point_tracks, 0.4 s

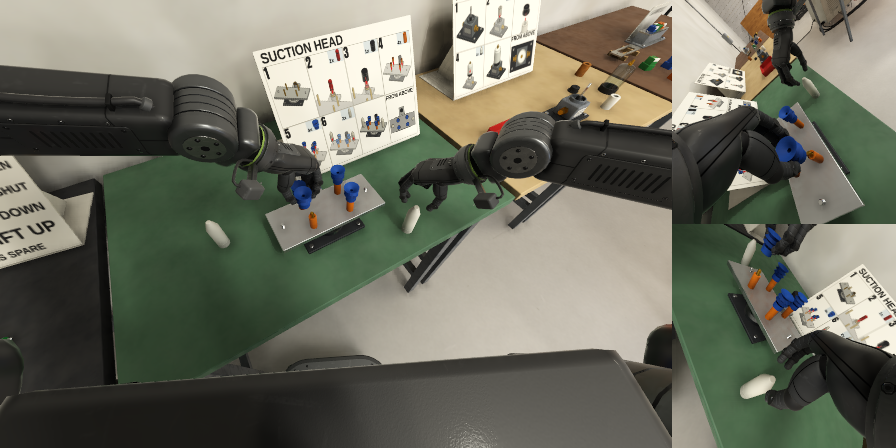R 169 -46 514, 0 54 84, -85 -45 29, 38, tips 13 14 104, 20 65 105, 5 65 105, -9 34 55, -18 33 50. L -59 -53 447, -1 55 84, -83 46 -31, 20, tips 13 -20 104, 20 -55 106, 5 -50 105, -8 -36 47, -18 -35 43. Base. Camera 509, 0 -55 -84
0: (437.0, 155.4, 0.414)
1: (430.8, 206.5, 0.506)
2: (404.1, 194.6, 0.523)
3: (0.013, 0.014, 0.104)
4: (0.020, 0.065, 0.105)
5: (0.005, 0.065, 0.105)
6: (-0.009, 0.034, 0.055)
7: (-0.018, 0.033, 0.050)
10: (293.2, 137.6, 0.347)
11: (292.2, 198.3, 0.441)
12: (311.6, 188.9, 0.453)
13: (0.013, -0.020, 0.104)
14: (0.020, -0.055, 0.106)
15: (0.005, -0.050, 0.105)
16: (-0.008, -0.036, 0.047)
17: (-0.018, -0.035, 0.043)
base: (0.000, 0.000, 0.000)

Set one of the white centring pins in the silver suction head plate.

0: (436.9, 155.4, 0.413)
1: (430.6, 206.5, 0.505)
2: (404.1, 194.6, 0.522)
7: (-0.018, 0.033, 0.049)
10: (302.5, 146.2, 0.359)
11: (303.7, 201.7, 0.455)
12: (315.5, 195.8, 0.463)
13: (0.014, -0.033, 0.101)
14: (0.019, -0.048, 0.104)
15: (0.005, -0.046, 0.104)
16: (-0.008, -0.037, 0.047)
17: (-0.018, -0.036, 0.043)
